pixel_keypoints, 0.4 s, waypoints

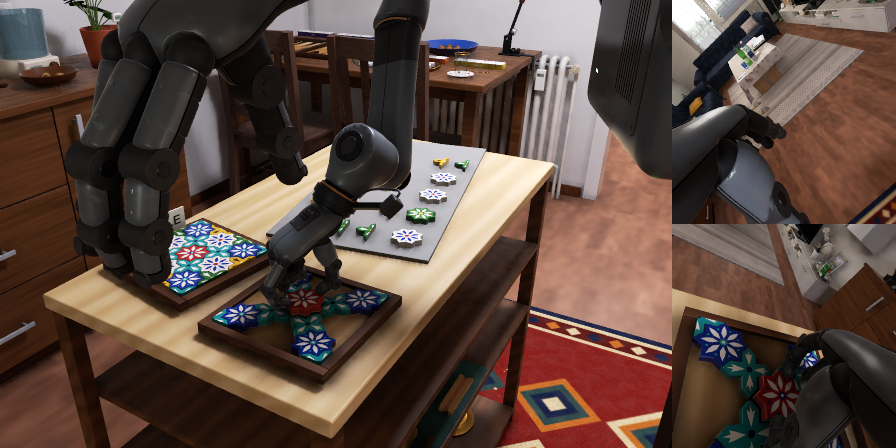R -48 107 866, 1 90 43, -91 19 -38, 26, tips 17 17 108, 27 75 109, 6 45 64, -14 43 56. L -65 -15 314, 1 90 43, 63 -34 69, 96, tips 17 13 122, 29 -106 123, 6 -107 125, -18 -107 121. Base. Camera 1285, -1 -90 -44

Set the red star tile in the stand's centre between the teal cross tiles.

R462504503475614499455622506t501507498i499493498r500500500 L345105500 B500500500
